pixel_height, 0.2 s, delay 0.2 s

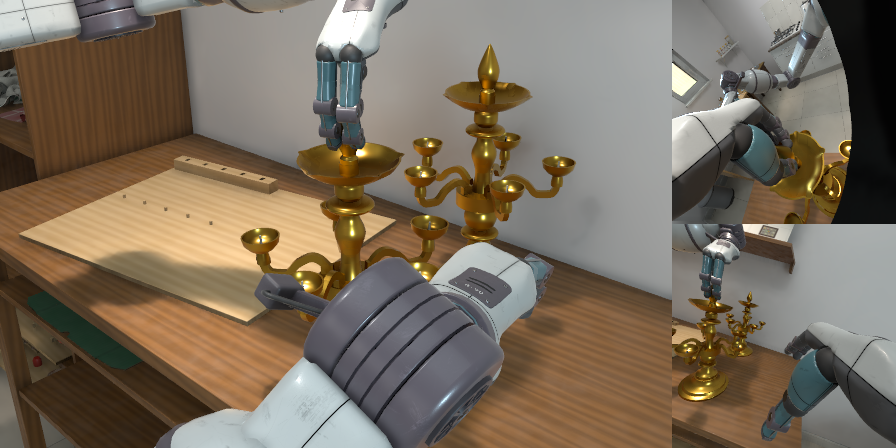R 96 387 566, 3 86 51, 65 -41 64, 119, tips 21 -14 152, 30 130 154, 6 130 155. L 8 296 894, 0 100 -3, 27 3 96, 19, tips 28 -38 153, 35 -79 155, 8 -77 154. Base. Camera 664, -1 42 91, 100 3 0

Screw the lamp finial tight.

R460351277500500500500t500500500i500500500m500500500 L349127369500539501484t489476492i497516495m500511496 B500500500
